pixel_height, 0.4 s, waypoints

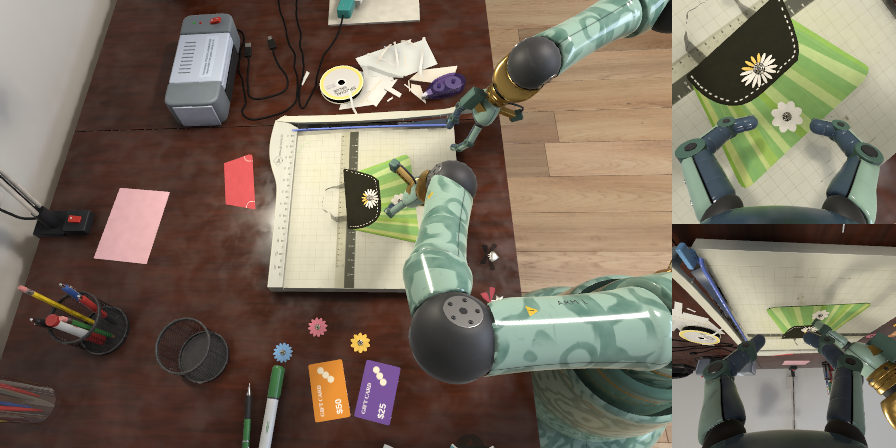R 121 670 467, -53 85 -4, 6 0 -100, 30, tips 0 -20 96, 0 21 97. L 30 735 393, -38 85 37, 69 -1 73, 37, tips 0 24 84, 0 -24 85. Camera 783, -9 90 43, 99 10 0

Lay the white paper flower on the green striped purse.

R452134113501499500501t500500501i500500500 L419195100500500500500t500500500i500499500
